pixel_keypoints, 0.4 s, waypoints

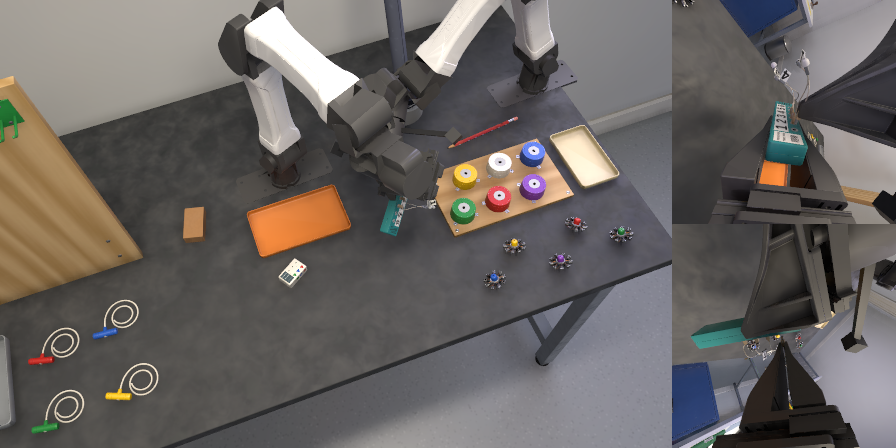R 133 -72 1061, 64 20 74, 28 -96 2, 4. L 112 -50 1094, -16 98 -13, -62 -21 -76, 29. Camera 1863, -6 -50 -87

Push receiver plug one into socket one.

R531407505571445503574429503 L570362500554453503567461497
